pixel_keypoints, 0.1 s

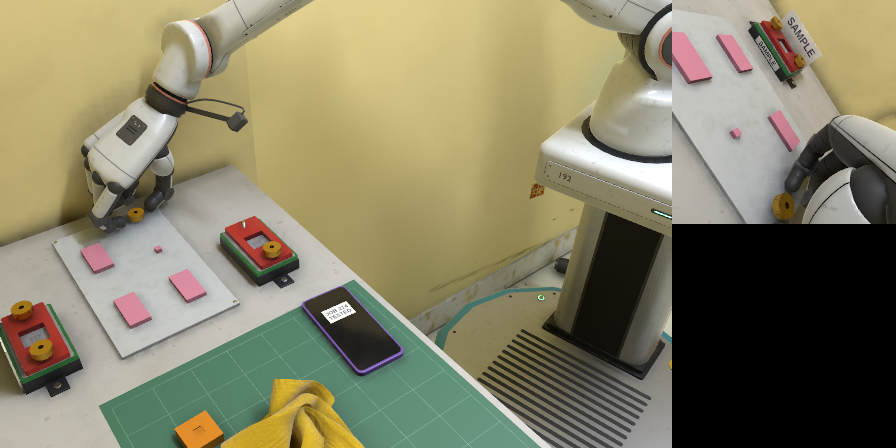R -326 -10 1079, -19 67 72, -64 47 -61, 21, tips 24 36 154, 24 96 156, 9 62 105, -14 57 94, -30 56 85. Camera 1449, 0 -80 -60

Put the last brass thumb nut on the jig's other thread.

R297409500307483498291497502t500505500i500495500m500500499r500500499l500500499
